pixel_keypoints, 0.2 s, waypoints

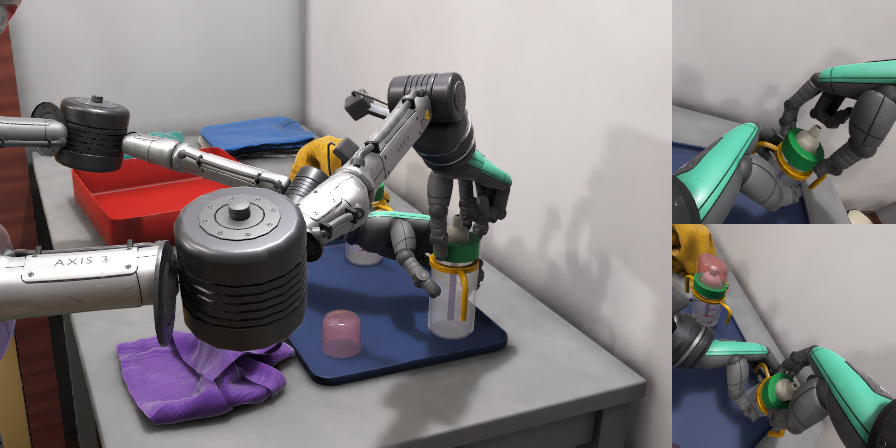R 144 19 1030, -1 93 37, 62 -29 73, 47, tips 15 15 124, 24 76 125, 6 77 125, -9 41 63, -21 39 57. L 145 69 1050, 48 70 -54, -84 20 -50, 50, tips 15 -13 125, 21 -76 125, 4 -78 126, -12 -76 122, -27 -74 110. Base. Camera 530, 1 -93 -38

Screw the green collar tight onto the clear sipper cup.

R625379501600527515637518487t502524495i498486498m500485496r499500497l501501498 L566483501599591504634576498t501469494i499515497m500510498r500505499l500500500 B500500500
